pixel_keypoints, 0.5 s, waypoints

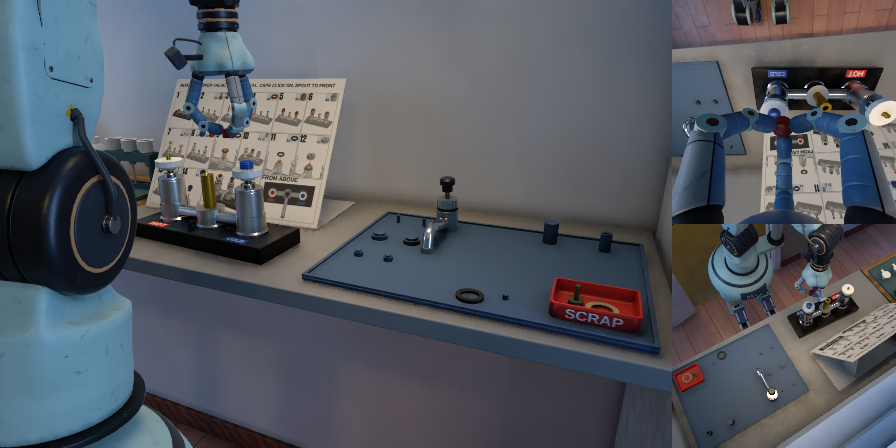R -167 -140 771, 3 95 32, -50 -26 83, 16, tips 0 -18 132, 14 7 132, -12 8 132. Base. Camera 308, -2 -95 -32

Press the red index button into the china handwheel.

R327249603338360608335357590t500510494i485492489m514492489 B500500500
